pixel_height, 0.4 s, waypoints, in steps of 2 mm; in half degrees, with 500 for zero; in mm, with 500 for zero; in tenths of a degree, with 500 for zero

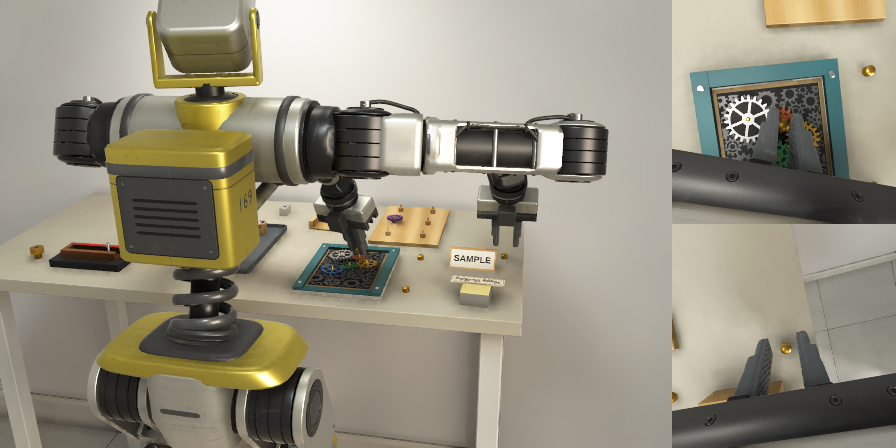R 322 546 1350, 10 92 38, 97 0 -26, 27. L 24 544 1336, 23 91 35, 84 0 -55, 12. Base. Camera 1387, -1 35 94, 100 3 0

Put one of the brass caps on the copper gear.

R505238420 L358245420500500500488 B500500500
